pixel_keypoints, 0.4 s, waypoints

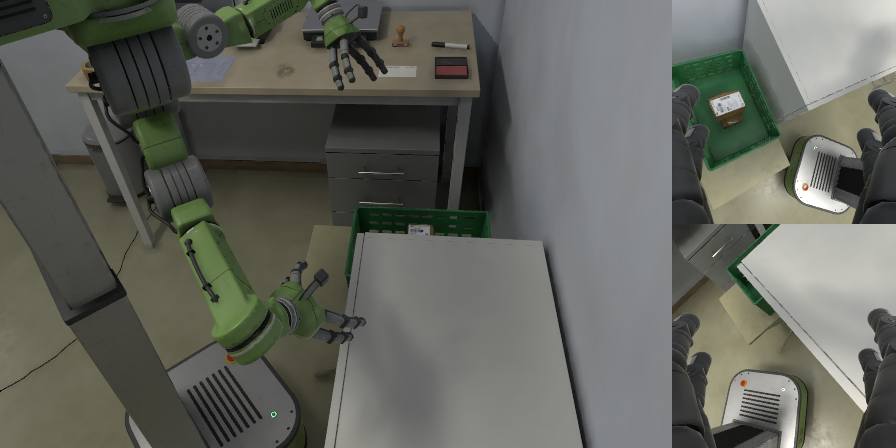R -21 138 959, 40 -2 92, 70 65 -29, 126, tips 18 -74 147, 18 74 147, -18 74 147, -18 -74 147. L 64 -354 1284, 46 89 6, -57 35 -75, 126, tips 18 74 147, 18 -74 147, -18 -74 147, -18 74 147. Camera 1746, -7 -73 -68

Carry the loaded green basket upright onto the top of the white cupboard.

R476608502471573502525628513t500515499i500483499m500484499r500517499 L502213502513286513538273498t500485500i500517500m500517500r500483500
